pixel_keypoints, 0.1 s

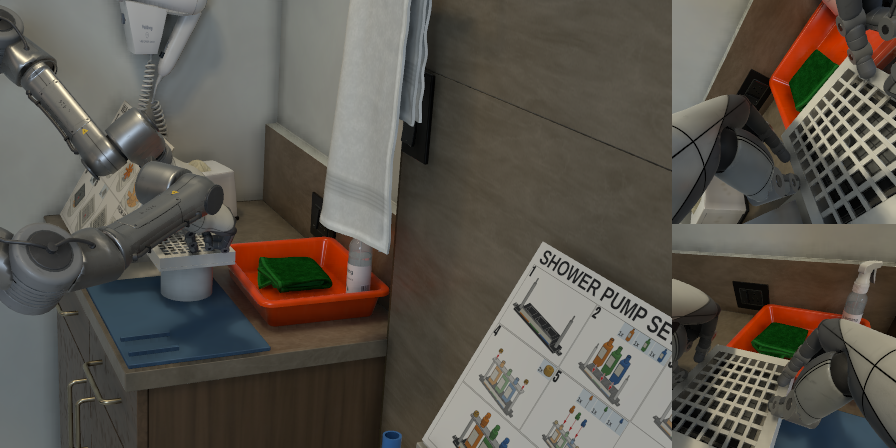R -244 39 2001, -27 60 75, 91 -9 40, 5, tips 16 36 134, 17 67 135, 7 47 80, -11 43 71. L -295 -4 2118, -18 78 60, -91 9 -40, 7, tips 16 -34 134, 16 -68 136, 7 -47 81, -11 -43 71. Base. Camera 818, 6 -95 -32

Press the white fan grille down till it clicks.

R380464500360526499376523500t499493501i500500500m500500500r500500500 L355417500343492500354490499t500501500i500501500m500500499r500500499 B500500500
